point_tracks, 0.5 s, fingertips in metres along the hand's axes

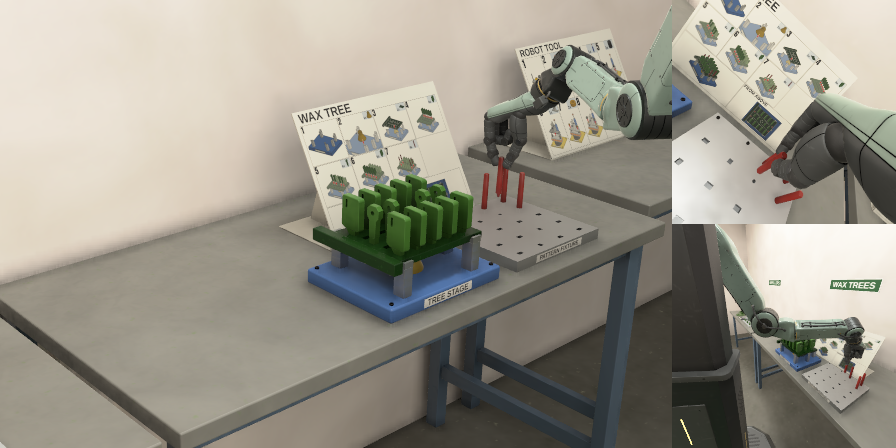R 353 -138 2286, -6 91 42, -77 -31 56, 0, tips 19 41 148, 22 67 150, 8 51 83, -13 48 73. Base. Camera 863, 2 -92 -38
0: (507.6, 104.7, 2.236)
1: (504.3, 159.6, 2.280)
2: (496.3, 157.0, 2.291)
3 thumb: (0.019, 0.041, 0.148)
4 index: (0.022, 0.067, 0.150)
5 middle: (0.008, 0.051, 0.083)
6 ring: (-0.013, 0.048, 0.073)
base: (0.000, 0.000, 0.000)

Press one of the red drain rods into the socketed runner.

0: (479.8, 82.3, 2.139)
1: (477.0, 140.2, 2.183)
2: (468.8, 137.6, 2.194)
3 thumb: (0.021, 0.050, 0.146)
4 index: (0.024, 0.057, 0.147)
5 middle: (0.008, 0.053, 0.077)
6 ring: (-0.013, 0.050, 0.068)
